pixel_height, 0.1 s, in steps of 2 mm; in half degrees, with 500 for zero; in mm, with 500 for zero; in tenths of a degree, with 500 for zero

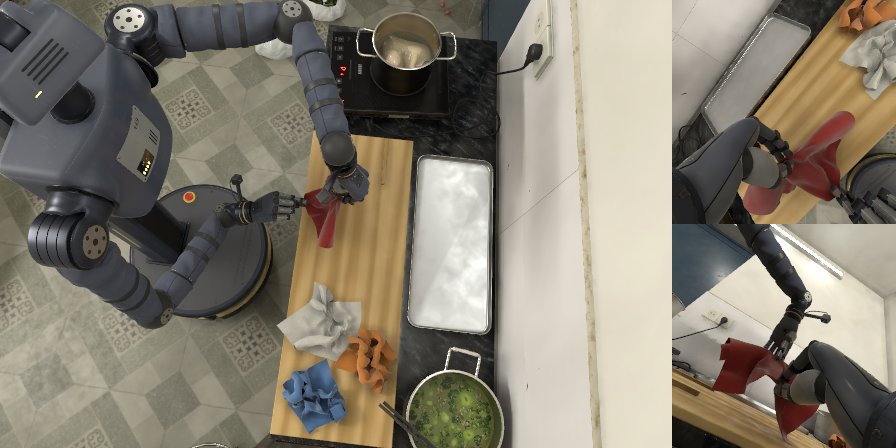R -77 1174 436, 96 27 4, 28 -96 -3, 0, tips 15 39 126, 16 52 126, 7 45 63, -10 43 56, -22 42 51. L 19 1110 434, -39 91 14, -85 -42 31, 1, tips 16 -40 123, 21 -55 124, 4 -57 125, -13 -53 122, -28 -55 109. Base. Camera 2007, 1 95 31, 100 -1 0

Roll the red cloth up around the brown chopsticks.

R301202416500501499500t501513496i502490497m500500500r499500501l500500500 L338194449500500500499t500498499i500501499m500501500r500500500l500501500 B500500500
